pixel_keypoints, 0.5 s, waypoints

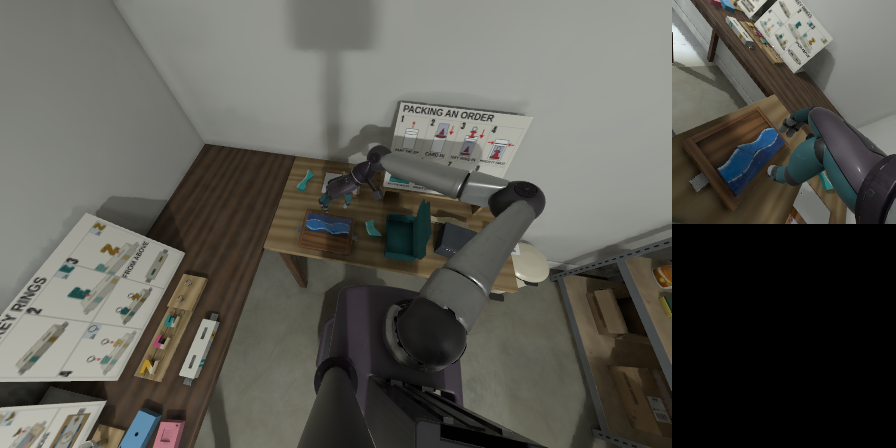R 0 -62 810, -11 49 86, -97 15 -21, 56, tips 15 11 125, 24 82 126, 6 82 125, -10 40 66, -21 39 59. Base. Camera 1632, 0 -47 -88

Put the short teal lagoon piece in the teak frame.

R518445482519480481499462501t500499500i500500500m500500500r500500499l500500499
